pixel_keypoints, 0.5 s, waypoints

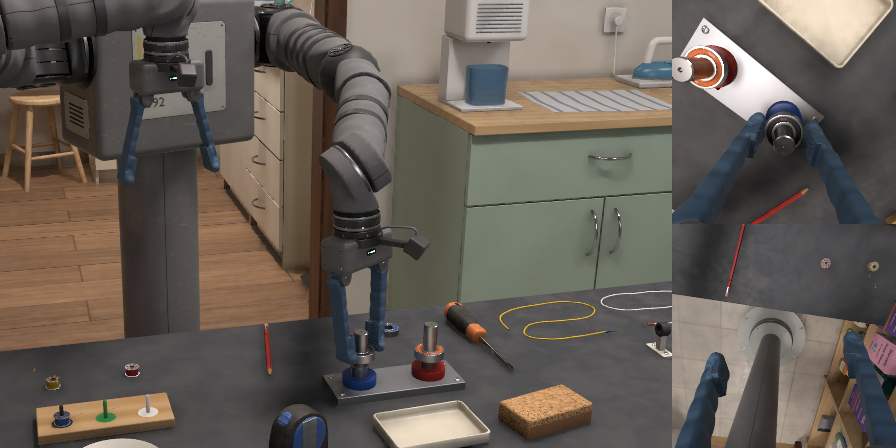R -245 -80 1475, -3 95 32, -81 17 -56, 124. L 34 168 1382, 3 96 27, -67 22 -71, 41. Camera 668, 3 -95 -32

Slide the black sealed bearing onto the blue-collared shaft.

L521570503518696513528688493
